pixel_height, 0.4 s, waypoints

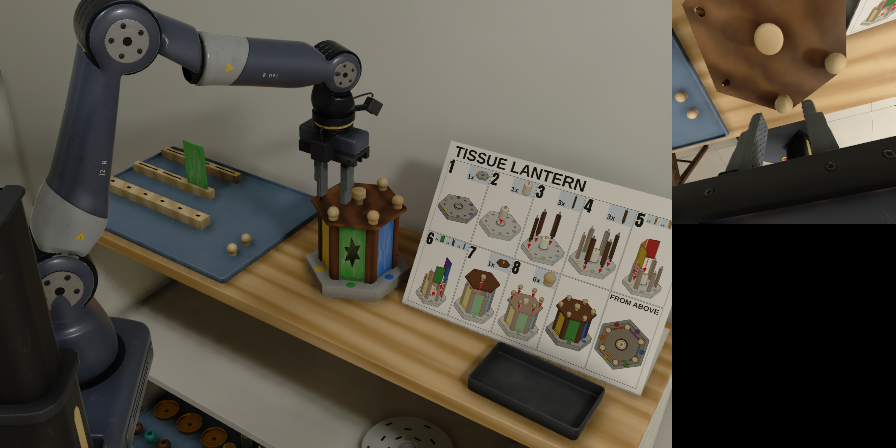R 0 637 1130, 1 100 0, 82 0 -57, 38. Base. Camera 842, 0 53 85, 100 -1 0

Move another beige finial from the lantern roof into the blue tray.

R334210165500501500500 B500500500
